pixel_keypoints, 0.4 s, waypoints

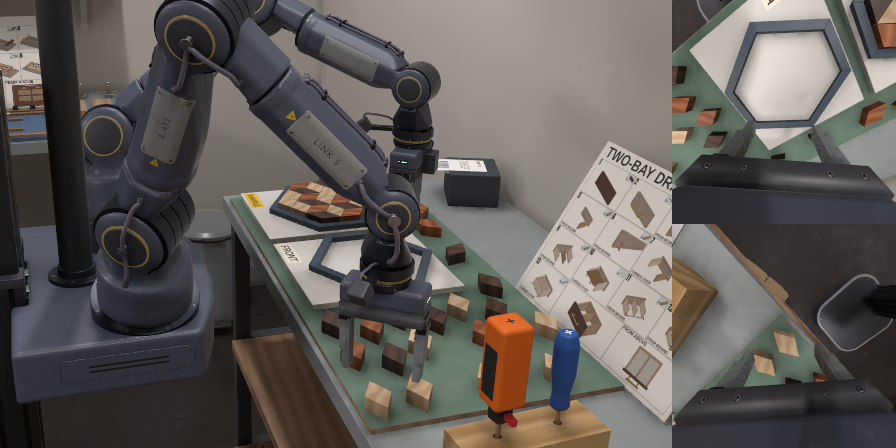R 61 185 1199, -3 92 38, -94 -15 30, 86. L 124 -23 1577, -4 92 38, 32 -35 88, 80. Base. Camera 707, 3 -92 -38

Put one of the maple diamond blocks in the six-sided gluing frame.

R546617517576742523507729509 L605441459611528456588554465 B501501500
